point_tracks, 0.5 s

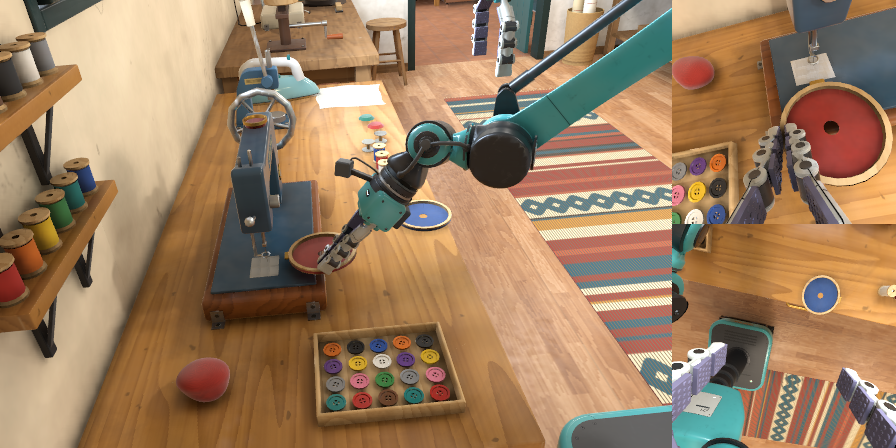R 256 -264 891, 7 84 53, -6 -53 85, 116. L -12 61 887, -60 70 39, -6 -52 85, 4. Camera 611, -7 -85 -53
0: (495.9, -14.0, 0.828)
1: (502.8, 76.0, 0.834)
2: (477.6, 53.3, 0.949)
10: (373.5, 208.0, 0.840)
11: (327.6, 255.5, 0.897)
12: (328.3, 263.9, 0.876)

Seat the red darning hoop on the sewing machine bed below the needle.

0: (496.1, -14.1, 0.828)
1: (503.0, 75.9, 0.833)
2: (477.7, 53.3, 0.949)
10: (360.4, 213.5, 0.848)
11: (315.3, 260.7, 0.902)
12: (315.7, 267.8, 0.885)
